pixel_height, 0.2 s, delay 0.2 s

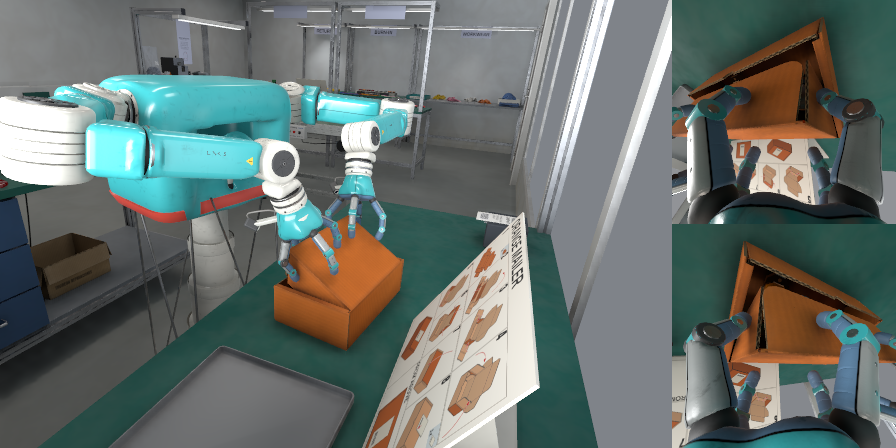R -20 343 673, 35 91 20, 71 -40 58, 90, tips 0 -52 123, 53 0 123, 0 52 123, -52 0 123. L 57 342 802, -3 91 -41, 17 41 90, 89, tips 0 52 123, 53 0 123, 0 -51 123, -52 0 123. Base. Camera 475, 2 37 93, 100 -5 0

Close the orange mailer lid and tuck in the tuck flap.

R314268109484502499497t500503501i495500501m500500500r499500500 L350242110507498485498t500498500i495500500m500500500r499500500
